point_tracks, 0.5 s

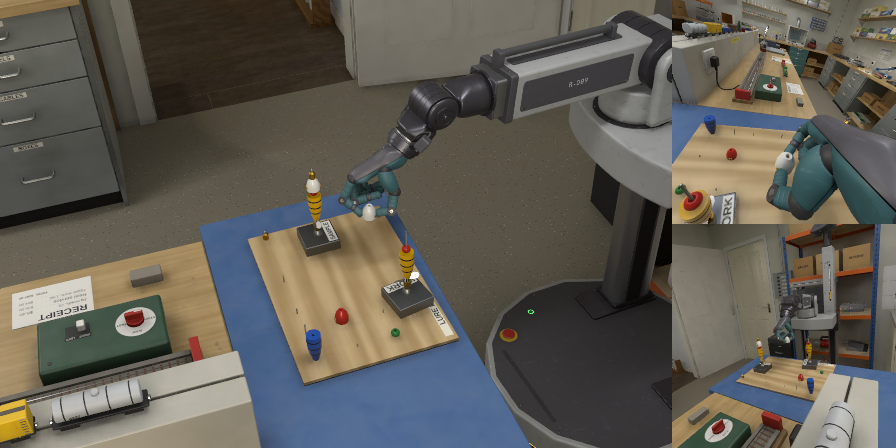R 59 -9 1567, 2 97 26, -99 -1 12, 3, tips 18 30 104, 18 64 105, 6 33 74, -8 29 68, -17 31 60. Base. Camera 1126, -7 -77 -63
0: (367.7, 151.6, 1.536)
1: (374.7, 217.8, 1.566)
2: (361.7, 217.7, 1.569)
3: (0.018, 0.030, 0.104)
4: (0.018, 0.064, 0.105)
5: (0.006, 0.033, 0.074)
6: (-0.008, 0.029, 0.068)
7: (-0.017, 0.031, 0.060)
base: (0.000, 0.000, 0.000)

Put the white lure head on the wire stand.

0: (403.7, 152.7, 1.474)
1: (398.0, 221.5, 1.506)
2: (387.4, 218.6, 1.513)
3: (0.018, 0.034, 0.102)
4: (0.019, 0.059, 0.103)
5: (0.006, 0.032, 0.072)
6: (-0.008, 0.029, 0.064)
7: (-0.016, 0.031, 0.058)
